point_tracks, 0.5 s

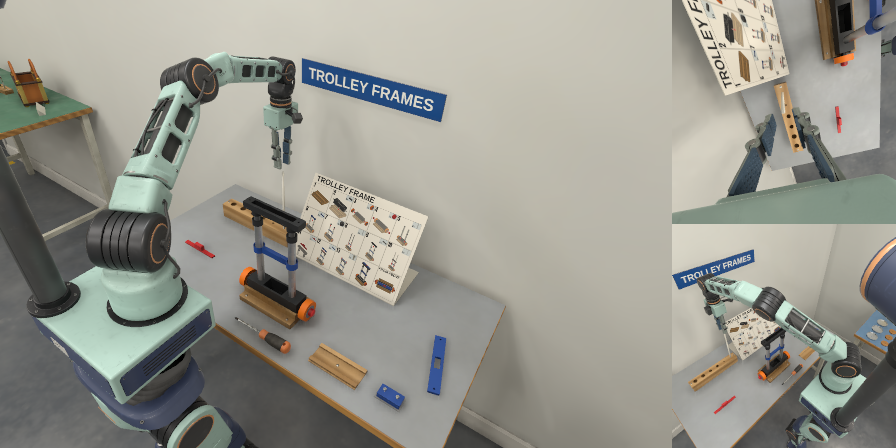R -173 -207 1329, -6 81 58, -55 46 -70, 32. Base. Camera 974, 6 -80 -60
0: (280.4, 123.3, 1.260)
1: (286.2, 156.0, 1.347)
2: (275.9, 161.6, 1.312)
base: (0.000, 0.000, 0.000)

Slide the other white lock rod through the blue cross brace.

0: (280.8, 125.8, 1.267)
1: (286.6, 157.8, 1.356)
2: (276.4, 163.7, 1.320)
